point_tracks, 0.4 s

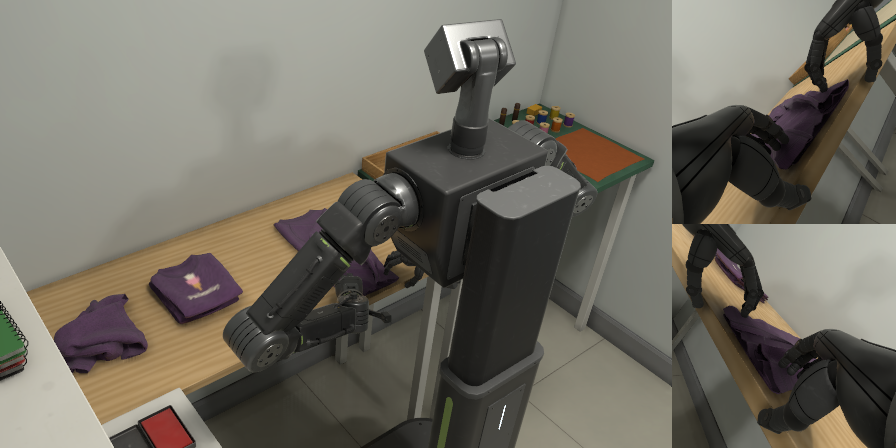R 156 135 1798, -47 62 63, -82 -57 -7, 49, tips 12 8 105, 18 70 105, 3 70 105, -11 71 102, -24 73 92. L 42 182 1729, -4 43 90, 1 90 -43, 50, tips 13 -8 105, 18 -71 105, 4 -71 105, -10 -72 102, -23 -73 92. Base. Camera 1181, 3 -81 -59
0: (423.1, 248.2, 1.723)
1: (408.0, 284.1, 1.801)
2: (385.6, 268.7, 1.796)
3: (0.012, 0.008, 0.105)
4: (0.018, 0.070, 0.105)
5: (0.003, 0.070, 0.105)
6: (-0.011, 0.071, 0.102)
7: (-0.024, 0.073, 0.092)
10: (355.4, 280.0, 1.621)
11: (352.4, 311.8, 1.714)
12: (351.9, 284.3, 1.745)
13: (0.013, -0.008, 0.105)
14: (0.018, -0.071, 0.105)
15: (0.004, -0.071, 0.105)
16: (-0.010, -0.072, 0.102)
17: (-0.023, -0.073, 0.092)
base: (0.000, 0.000, 0.000)

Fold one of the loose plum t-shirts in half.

0: (422.4, 252.5, 1.730)
1: (407.3, 287.7, 1.808)
2: (384.9, 272.2, 1.803)
10: (355.2, 283.9, 1.629)
11: (352.3, 315.3, 1.722)
12: (351.8, 287.8, 1.752)
13: (0.013, -0.007, 0.105)
